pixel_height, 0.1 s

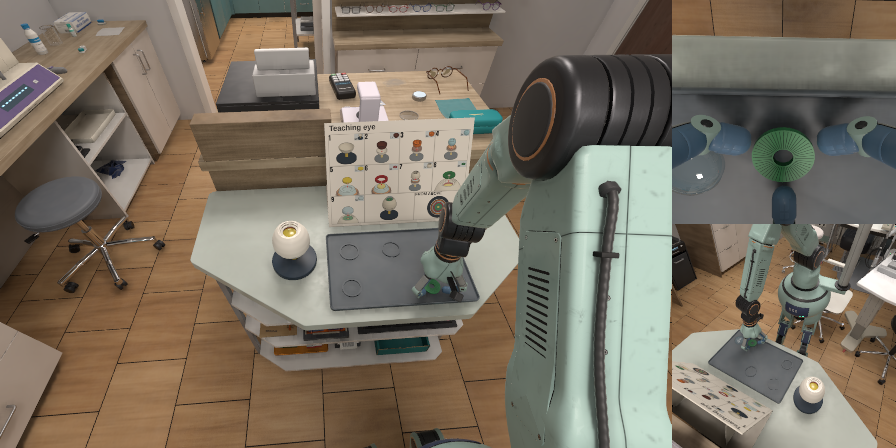R 247 704 393, 0 100 0, -91 0 42, 50, tips 0 -33 134, 28 17 134, -28 16 134. Base. Camera 718, 0 76 65, 100 0 0

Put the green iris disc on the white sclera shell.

R430285014500500500491t500505499i496497499m504498499
